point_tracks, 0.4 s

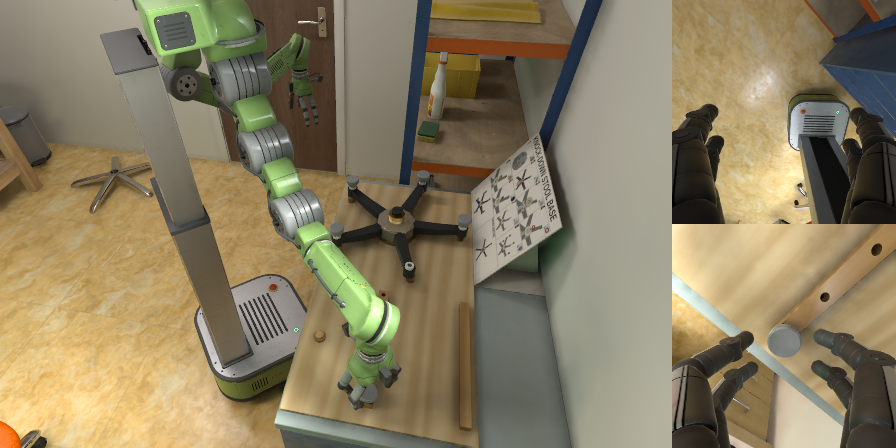R 71 349 930, 2 72 70, 82 -41 40, 58, tips 18 -37 146, 18 37 146, -18 37 146, -18 -37 146. L -126 -425 1666, 2 72 69, 48 60 -64, 126, tips 18 74 147, 18 -74 147, -18 -74 147, -18 74 147. Base. Camera 991, -2 -72 -70
0: (370.1, 357.7, 0.847)
1: (353.4, 396.1, 0.914)
2: (382.1, 375.5, 0.946)
3: (0.018, -0.037, 0.146)
4: (0.018, 0.037, 0.146)
5: (-0.018, 0.037, 0.146)
6: (-0.018, -0.037, 0.146)
10: (300.0, 83.0, 1.582)
11: (310.7, 121.0, 1.619)
12: (294.4, 104.3, 1.712)
13: (0.018, 0.074, 0.147)
14: (0.018, -0.074, 0.147)
15: (-0.018, -0.074, 0.147)
16: (-0.018, 0.074, 0.147)
base: (0.000, 0.000, 0.000)

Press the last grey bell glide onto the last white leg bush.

0: (369.7, 361.5, 0.862)
1: (357.5, 396.8, 0.934)
2: (378.2, 381.9, 0.957)
3: (0.018, -0.026, 0.146)
4: (0.018, 0.025, 0.146)
5: (-0.018, 0.025, 0.146)
6: (-0.018, -0.025, 0.146)
10: (299.9, 83.0, 1.582)
11: (310.7, 121.1, 1.619)
12: (294.4, 104.3, 1.712)
